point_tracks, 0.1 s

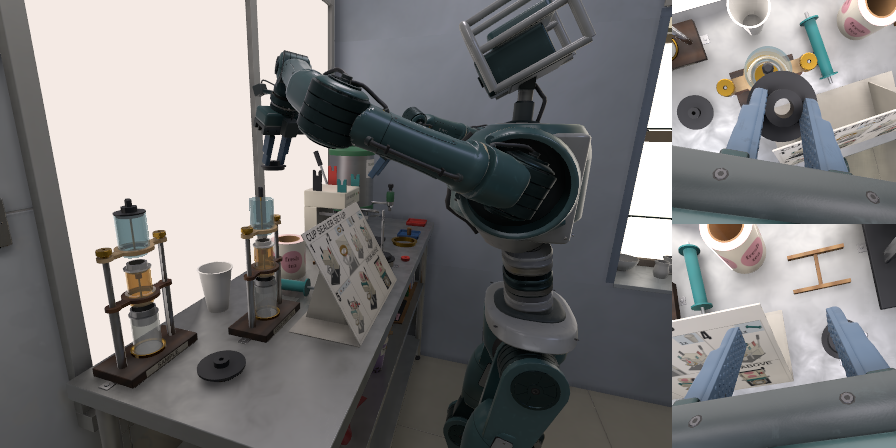R 130 -171 1229, -54 74 40, 34 -24 91, 68. L -147 -153 870, -28 79 55, 76 -16 62, 29. Base. Camera 508, 0 -97 -26
0: (396.0, 141.8, 1.181)
1: (370.8, 173.3, 1.189)
2: (377.2, 170.1, 1.269)
10: (283.3, 109.4, 0.805)
11: (281.7, 157.6, 0.886)
12: (263.7, 158.6, 0.855)
base: (0.000, 0.000, 0.000)

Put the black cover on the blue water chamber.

0: (396.1, 141.8, 1.181)
1: (370.9, 173.2, 1.188)
2: (377.2, 170.1, 1.269)
10: (283.2, 114.1, 0.811)
11: (280.5, 161.5, 0.890)
12: (264.7, 162.5, 0.863)
